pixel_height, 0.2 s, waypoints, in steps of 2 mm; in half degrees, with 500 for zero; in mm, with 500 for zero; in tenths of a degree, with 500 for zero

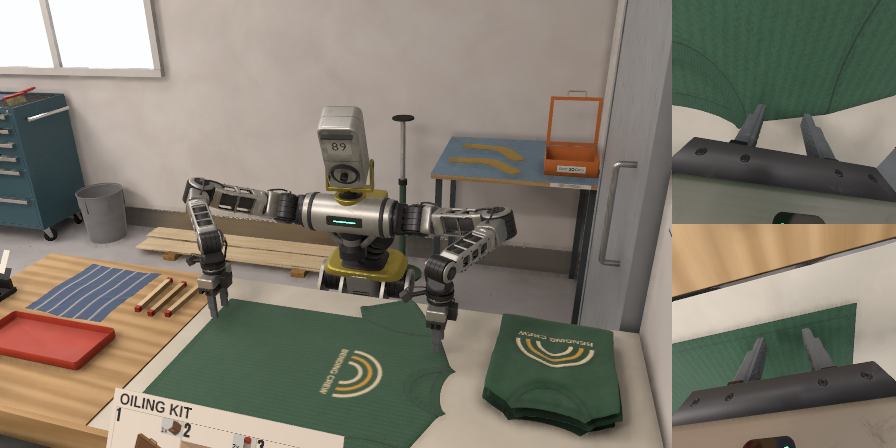R -370 892 1462, 0 100 1, 32 -1 95, 50. L 225 892 1263, 0 100 0, 32 0 95, 50. Base. Camera 1729, -2 40 92, 100 4 0

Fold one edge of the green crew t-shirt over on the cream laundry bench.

R219307417500500500500 L437341417500500500500 B500500500
